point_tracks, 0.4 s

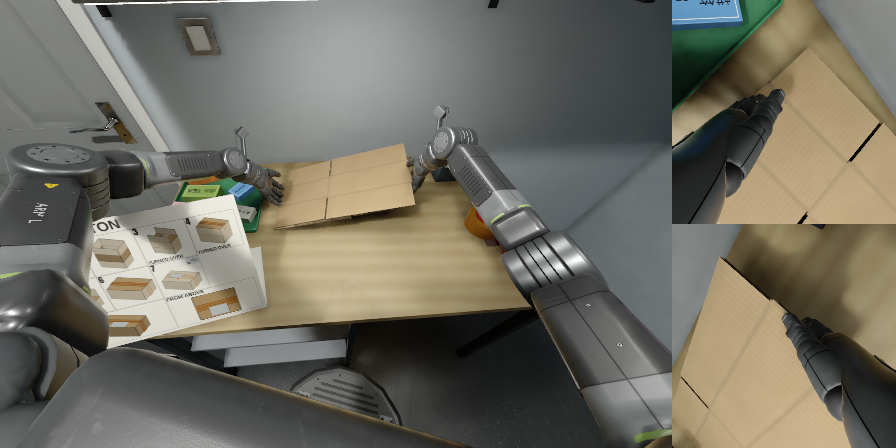R 151 -149 740, -83 8 55, 55 22 80, 29, tips 56 104 74, 27 144 96, 4 151 105, -17 143 100, -40 122 86. L -128 -128 795, 92 9 37, 38 -18 -91, 31, tips 55 -104 74, 27 -144 97, 4 -157 97, -19 -149 92, -40 -123 85. Base. Head 14 52. Camera 644, 0 -62 -78
0: (428.9, 163.3, 0.673)
1: (383.1, 168.7, 0.720)
2: (389.7, 175.1, 0.759)
3: (0.056, 0.104, 0.074)
4: (0.027, 0.144, 0.096)
5: (0.004, 0.151, 0.105)
6: (-0.017, 0.143, 0.100)
7: (-0.040, 0.122, 0.086)
10: (254.6, 176.2, 0.750)
11: (296.3, 179.5, 0.771)
12: (292.5, 184.7, 0.818)
13: (0.055, -0.104, 0.074)
14: (0.027, -0.144, 0.097)
15: (0.004, -0.157, 0.097)
16: (-0.019, -0.149, 0.092)
17: (-0.040, -0.123, 0.085)
base: (0.000, 0.000, 0.000)
head: (0.239, 0.902)

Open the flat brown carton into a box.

0: (416.6, 167.5, 0.687)
1: (373.3, 173.2, 0.737)
2: (378.2, 177.7, 0.766)
3: (0.055, 0.104, 0.075)
4: (0.026, 0.137, 0.104)
5: (0.004, 0.153, 0.103)
6: (-0.017, 0.145, 0.097)
7: (-0.040, 0.119, 0.088)
10: (263.3, 182.2, 0.762)
11: (303.8, 183.6, 0.775)
12: (302.2, 187.9, 0.809)
14: (0.027, -0.143, 0.096)
15: (0.003, -0.133, 0.119)
16: (-0.024, -0.124, 0.115)
